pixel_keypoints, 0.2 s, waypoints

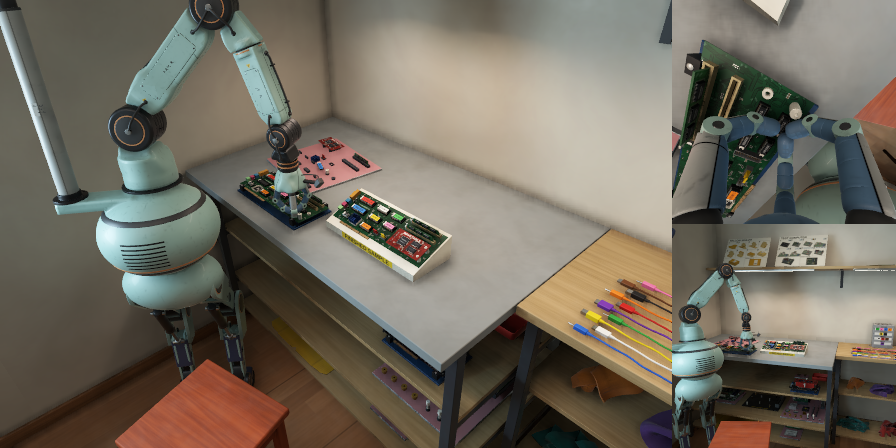R -124 -31 1454, 6 83 55, -77 39 -51, 6, tips 0 -14 133, 8 6 132, -7 6 132. Base. Camera 805, -6 -83 -55

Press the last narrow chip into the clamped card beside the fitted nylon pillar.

R453429500460481499455484502t500502499i500498499m501498499 B500500500
